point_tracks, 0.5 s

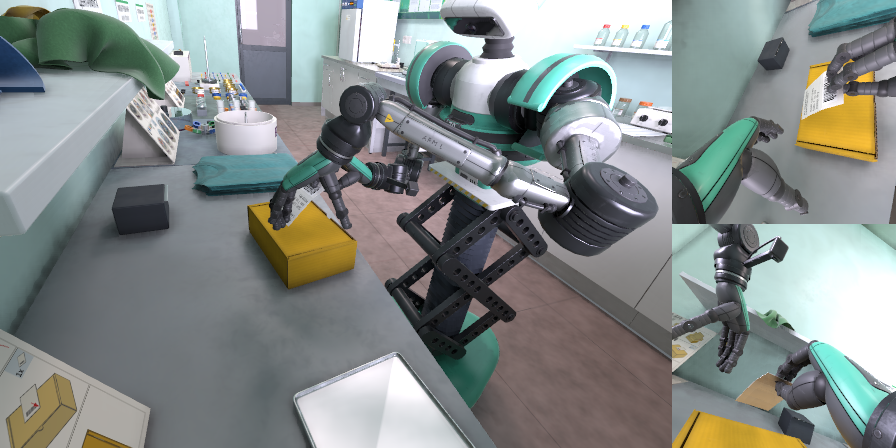R -42 -83 709, -82 53 -23, -35 -77 -53, 0, tips 15 43 123, 23 53 124, 6 57 123, -10 43 56, -22 42 51. L -39 -6 590, 9 89 45, 95 7 -32, 96, tips 15 12 123, 21 -106 124, 4 -106 126, -13 -107 122, -28 -104 102. Base. Camera 1244, 7 -86 -50
0: (360.3, 156.4, 0.736)
1: (316.7, 187.8, 0.714)
2: (313.1, 179.9, 0.704)
3: (0.015, 0.043, 0.123)
4: (0.023, 0.053, 0.124)
5: (0.006, 0.057, 0.123)
6: (-0.010, 0.043, 0.056)
7: (-0.022, 0.042, 0.051)
10: (304.2, 152.4, 0.536)
11: (344.6, 221.6, 0.571)
12: (283.6, 217.4, 0.608)
13: (0.015, 0.012, 0.123)
14: (0.021, -0.106, 0.124)
15: (0.004, -0.106, 0.126)
16: (-0.013, -0.107, 0.122)
17: (-0.028, -0.104, 0.102)
base: (0.000, 0.000, 0.000)

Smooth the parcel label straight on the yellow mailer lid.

0: (359.7, 156.0, 0.738)
1: (316.3, 187.4, 0.716)
2: (312.7, 179.5, 0.705)
3: (0.016, 0.049, 0.121)
4: (0.022, 0.049, 0.123)
5: (0.006, 0.056, 0.123)
6: (-0.010, 0.044, 0.056)
7: (-0.021, 0.041, 0.052)
10: (303.6, 151.6, 0.538)
11: (343.9, 220.6, 0.573)
12: (283.2, 216.6, 0.610)
14: (0.021, -0.107, 0.124)
16: (-0.013, -0.106, 0.122)
base: (0.007, -0.030, 0.000)
